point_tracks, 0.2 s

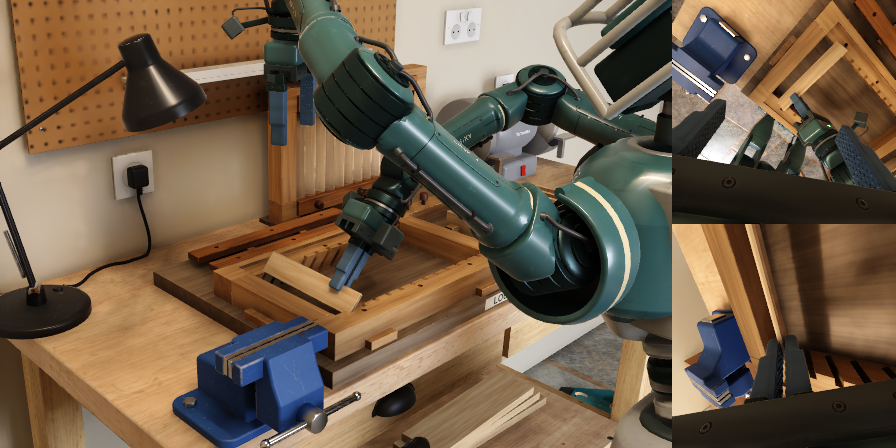R 7 92 1242, -49 86 -13, 54 41 73, 5. L -59 -137 1124, -2 93 36, 28 -34 90, 110. Base. Camera 621, 2 -93 -36
0: (377.0, 215.8, 1.257)
1: (335.0, 279.8, 1.233)
2: (343.6, 285.6, 1.251)
10: (293.2, 37.6, 1.082)
11: (307.4, 114.9, 1.183)
12: (276.6, 136.0, 1.066)
base: (0.000, 0.000, 0.000)

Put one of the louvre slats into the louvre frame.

0: (371.0, 223.7, 1.257)
1: (331.0, 289.2, 1.233)
2: (338.0, 293.7, 1.248)
10: (293.2, 37.6, 1.081)
11: (307.4, 114.9, 1.182)
12: (276.6, 136.1, 1.066)
